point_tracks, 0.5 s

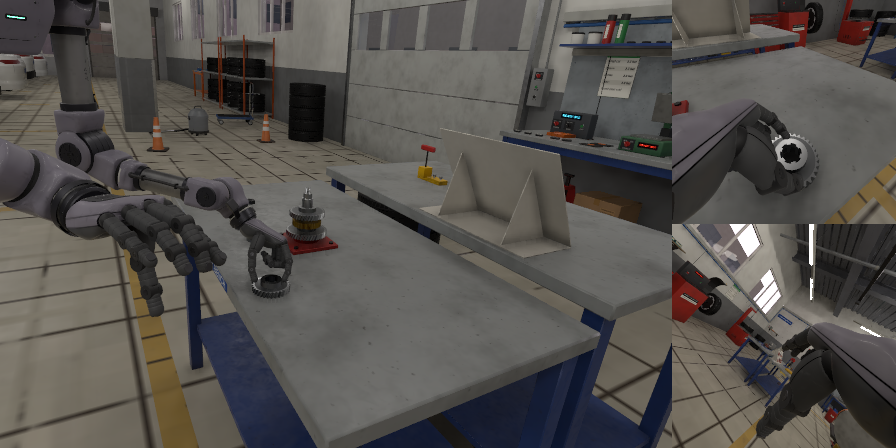R -165 63 455, 54 83 -12, 67 -51 -54, 96, tips 15 -12 123, 26 105 124, 5 106 125, -16 106 122, -40 102 103. L -148 119 979, 4 98 -21, -95 -3 -31, 35, tips 15 -10 125, 23 -76 126, 5 -44 74, -11 -40 66, -27 -38 59. Base. Camera 484, 7 -94 -34
0: (124.6, 188.8, 0.470)
1: (154.5, 304.9, 0.487)
2: (207.0, 256.5, 0.424)
3: (0.015, -0.012, 0.123)
4: (0.026, 0.105, 0.124)
5: (0.005, 0.106, 0.125)
6: (-0.016, 0.106, 0.122)
7: (-0.040, 0.102, 0.103)
10: (269.7, 223.8, 1.004)
11: (257.8, 275.6, 0.970)
12: (282.0, 275.4, 0.987)
13: (0.015, -0.010, 0.125)
14: (0.023, -0.076, 0.126)
15: (0.005, -0.044, 0.074)
16: (-0.011, -0.040, 0.066)
17: (-0.027, -0.038, 0.059)
base: (0.000, 0.000, 0.000)

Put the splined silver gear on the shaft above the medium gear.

0: (124.3, 188.9, 0.470)
1: (154.1, 305.1, 0.486)
2: (206.7, 256.6, 0.424)
10: (269.6, 225.8, 1.006)
11: (262.6, 277.6, 0.975)
12: (277.3, 277.4, 0.986)
13: (0.016, -0.028, 0.122)
14: (0.023, -0.064, 0.123)
15: (0.005, -0.044, 0.073)
16: (-0.012, -0.040, 0.065)
17: (-0.027, -0.037, 0.059)
